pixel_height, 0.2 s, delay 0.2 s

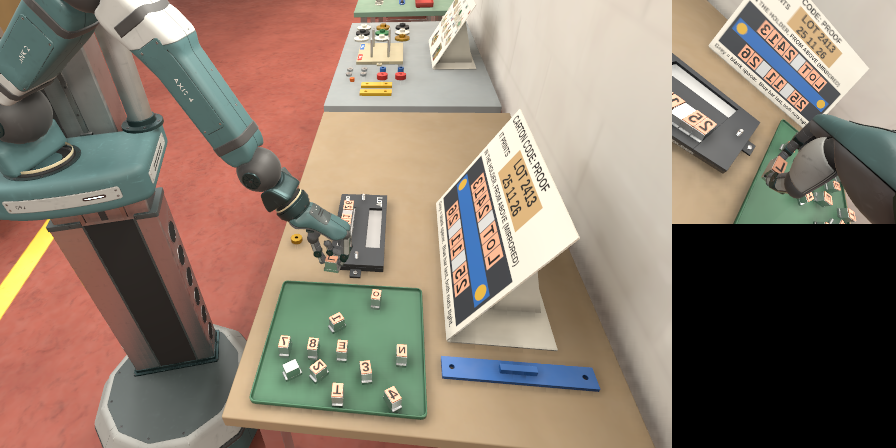R -37 589 609, 0 100 0, 97 0 -23, 11, tips 15 28 124, 15 64 125, 6 44 71. Base. Camera 671, -3 63 77, 100 5 0

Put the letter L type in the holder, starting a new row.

R365226083502483499489t500503499i500497499m500500500 B500500500
